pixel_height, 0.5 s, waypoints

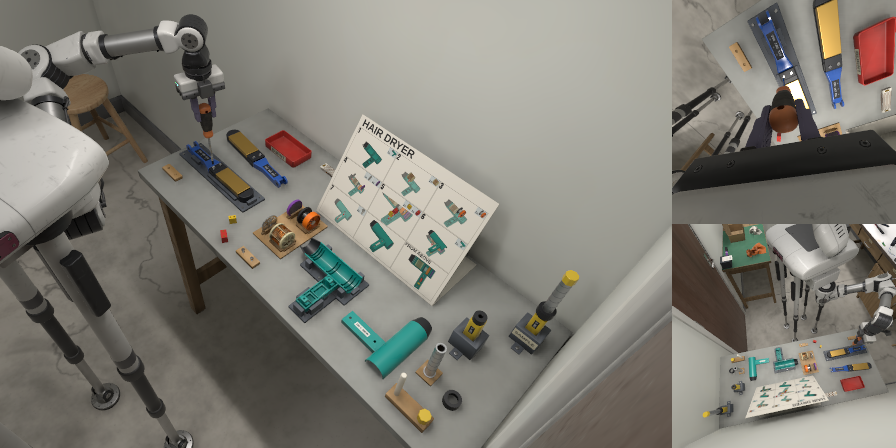R -292 796 1065, 0 100 0, 84 0 54, 31. Base. Camera 1021, 5 75 66, 100 -7 0

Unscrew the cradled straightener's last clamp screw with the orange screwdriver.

R205108239500615500490 B500500500
